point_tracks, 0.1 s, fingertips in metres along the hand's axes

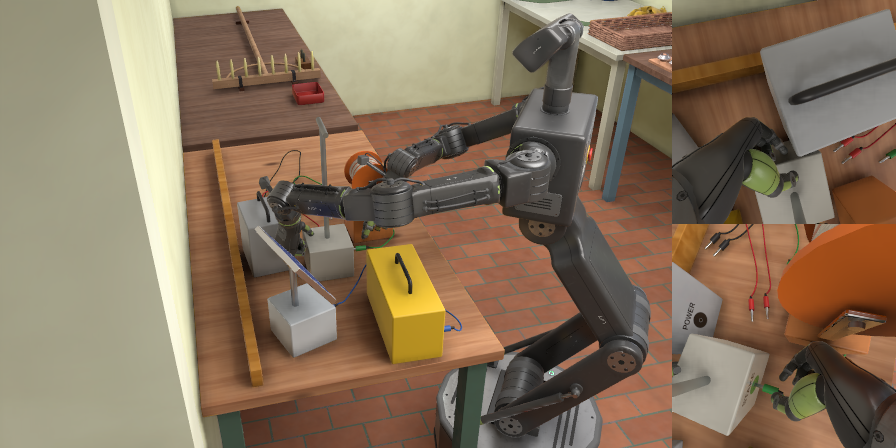R 81 27 1826, -36 92 -18, -12 15 98, 10, tips 15 29 124, 16 63 124, 6 44 73, -10 40 65, -21 39 59. L -83 43 1768, 56 17 81, 58 -78 -24, 16, tips 16 -25 125, 15 -69 126, 6 -44 74, -10 -40 66, -21 -39 60. Base. Camera 1891, -3 -85 -53
0: (379.4, 193.5, 1.848)
1: (365.4, 232.2, 1.811)
2: (363.6, 233.6, 1.840)
3 thumb: (0.015, 0.029, 0.124)
4 index: (0.016, 0.063, 0.124)
5 middle: (0.006, 0.044, 0.073)
6 ring: (-0.010, 0.040, 0.065)
7 little: (-0.021, 0.039, 0.059)
10: (275.3, 231.8, 1.671)
11: (307.7, 233.7, 1.763)
12: (300.0, 244.2, 1.772)
13 thumb: (0.016, -0.025, 0.125)
14 index: (0.015, -0.069, 0.126)
15 middle: (0.006, -0.044, 0.074)
16 ring: (-0.010, -0.040, 0.066)
17 little: (-0.021, -0.039, 0.060)
base: (0.000, 0.000, 0.000)

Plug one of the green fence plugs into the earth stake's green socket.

0: (381.6, 200.0, 1.848)
1: (368.8, 239.6, 1.815)
2: (367.5, 240.5, 1.834)
3 thumb: (0.016, 0.035, 0.122)
4 index: (0.017, 0.057, 0.123)
5 middle: (0.006, 0.044, 0.072)
10: (275.2, 231.9, 1.670)
11: (307.6, 233.8, 1.763)
12: (300.0, 244.2, 1.772)
13 thumb: (0.016, -0.024, 0.124)
15 middle: (0.006, -0.043, 0.074)
16 ring: (-0.010, -0.040, 0.067)
17 little: (-0.021, -0.039, 0.059)
